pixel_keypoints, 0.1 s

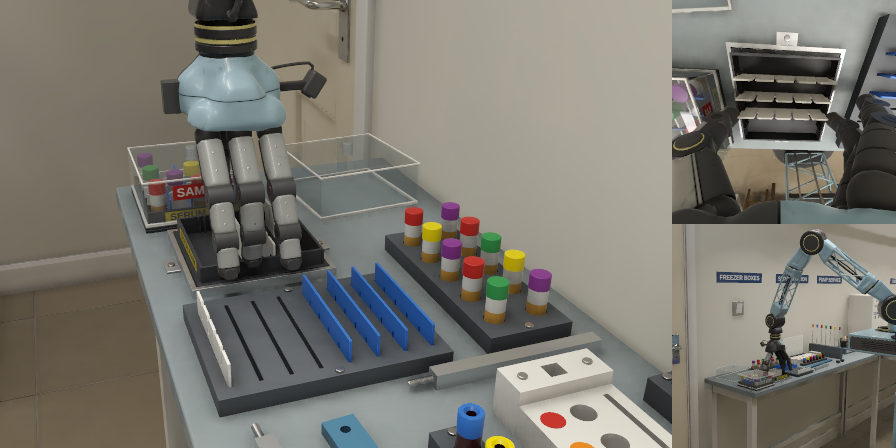R -107 -6 806, -1 92 40, 35 37 -86, 118, tips 0 -73 176, 30 101 173, 0 69 178, -30 100 173. Camera 370, 1 -91 -41

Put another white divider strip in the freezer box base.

R393325500383456502416530498t500500500i500500500m500501500r500500500
